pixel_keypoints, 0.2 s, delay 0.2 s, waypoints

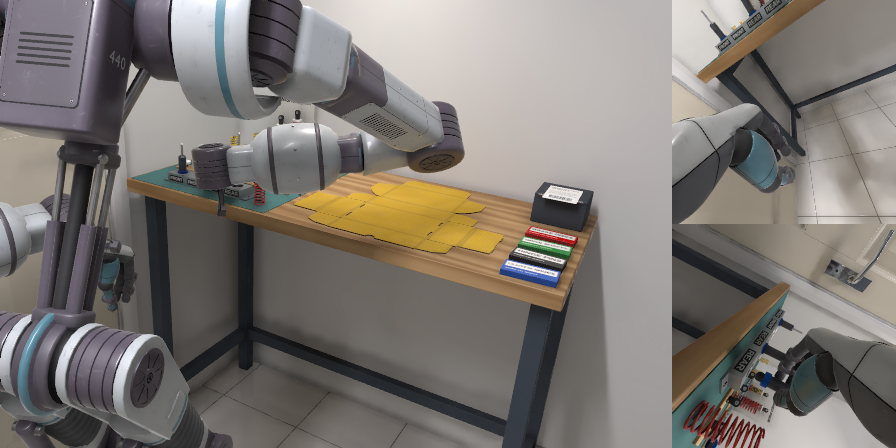R -246 -156 1429, 47 -16 87, -87 -22 43, 14, tips 22 39 153, 34 73 155, 9 73 154. L -478 163 1278, -6 93 37, -19 35 -92, 20, tips 22 -38 153, 30 -78 154, 6 -78 154. Base. Camera 1333, 6 -93 -36

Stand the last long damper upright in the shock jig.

R374418496403411504395410498t502525491i498488496m499489495 L278535499276617497288602502t500500500i500499500m500500500 B500500500
